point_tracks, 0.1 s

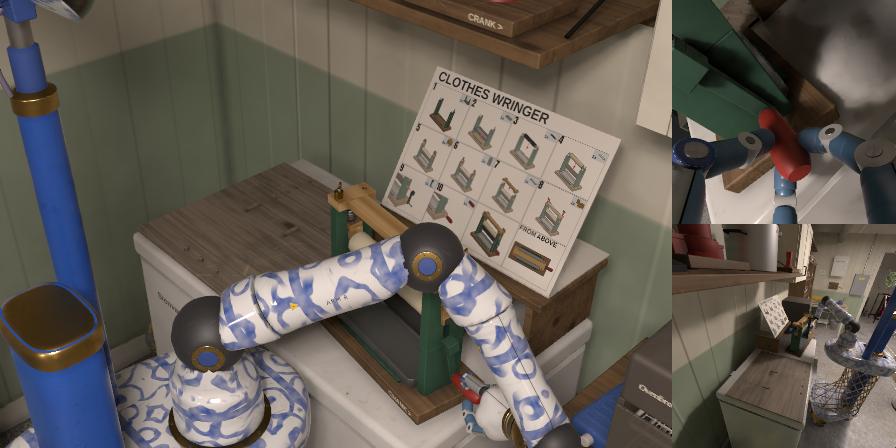R 231 285 1457, -31 -11 94, 59 76 28, 22, tips 0 -17 145, 17 11 146, -17 11 146. Base. Camera 1121, -1 -83 -56
0: (507.2, 414.6, 1.344)
1: (465.0, 383.1, 1.451)
2: (478.5, 400.5, 1.463)
3: (0.000, -0.017, 0.145)
4: (0.017, 0.011, 0.146)
5: (-0.017, 0.011, 0.146)
base: (0.000, 0.000, 0.000)

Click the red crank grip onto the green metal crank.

0: (506.4, 413.7, 1.346)
1: (466.7, 385.5, 1.455)
2: (475.4, 396.7, 1.463)
3: (0.000, -0.006, 0.140)
4: (-0.004, 0.002, 0.135)
5: (0.004, 0.003, 0.134)
base: (0.000, 0.000, -0.001)
